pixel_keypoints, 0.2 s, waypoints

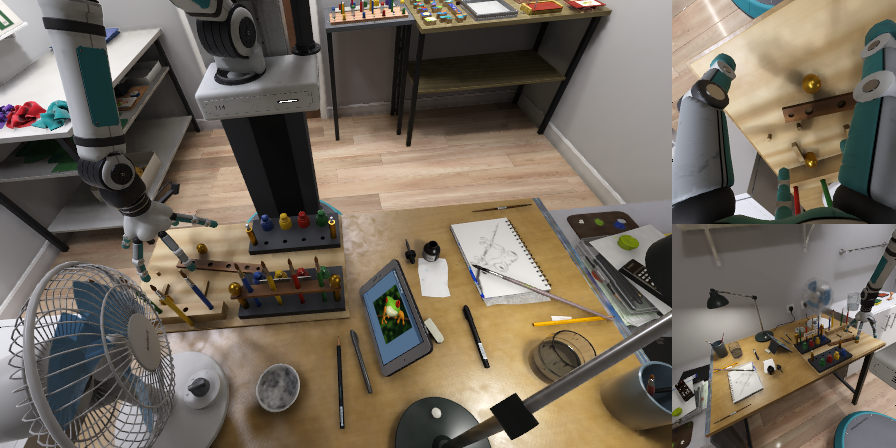R -414 61 780, 8 65 76, 24 73 -64, 158, tips 0 -91 146, 110 -36 131, 52 72 147, -52 71 147, -109 -36 132. Base. Camera 668, -7 -65 -76

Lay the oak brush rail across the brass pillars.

R310487500t500506500i502499498m499499500r501499500l497499497 B500500500
